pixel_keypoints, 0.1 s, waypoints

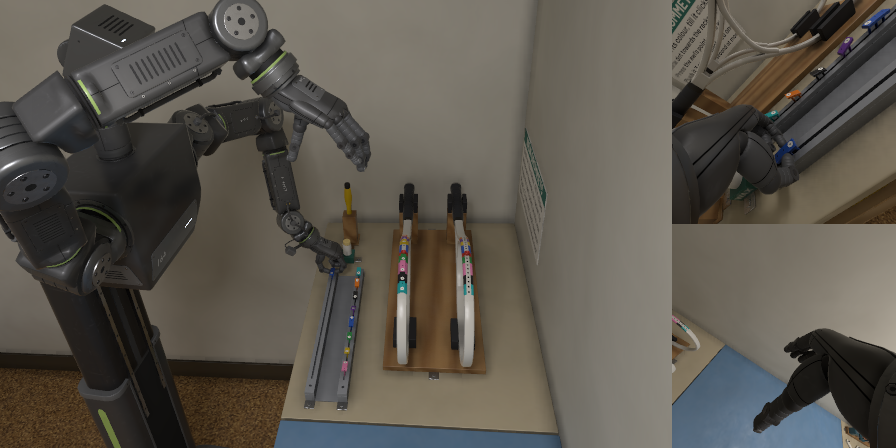R -12 -91 808, 8 83 56, 97 6 -22, 81, tips 13 -10 103, 18 89 104, 3 90 105, -11 90 102, -24 88 86. L -7 140 1697, 14 83 55, -98 4 19, 4, tips 15 -26 90, 15 -49 92, 5 -36 62, -8 -34 55, -18 -33 50. Base. Camera 1097, -8 -83 -56

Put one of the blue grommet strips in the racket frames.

R482270500 L491520499494571499499571500t501497498i501504497m500500497r500500497l501500499 B500500500
